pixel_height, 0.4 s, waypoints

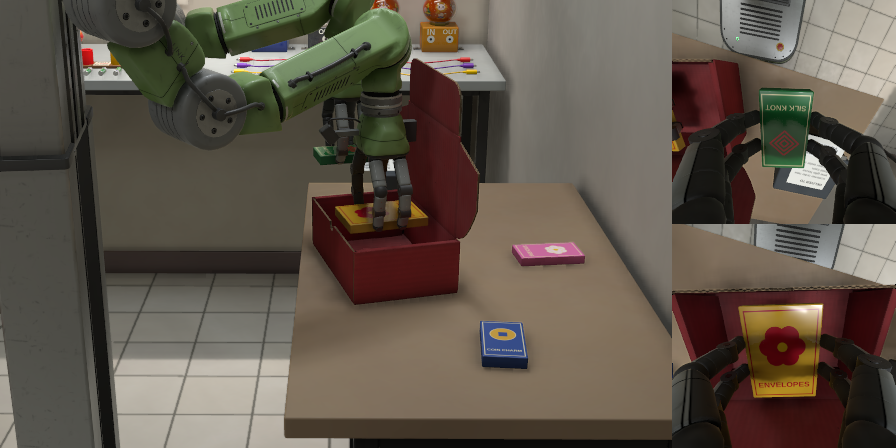R 65 531 1453, 0 100 -1, -26 1 96, 79, tips 18 -49 147, 18 46 147, -18 46 147, -18 -48 147. L 16 498 1656, 0 100 -1, -25 1 97, 50, tips 18 34 146, 18 -32 146, -18 -33 146, -18 34 146. Base. Camera 625, 0 36 93, 100 0 0

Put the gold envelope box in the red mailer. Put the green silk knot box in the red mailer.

R379245034501500500485t500509500i500488499m500487499r500516500 L345148127500500500485t500491498i500513498m500514498r500485497 B499500500
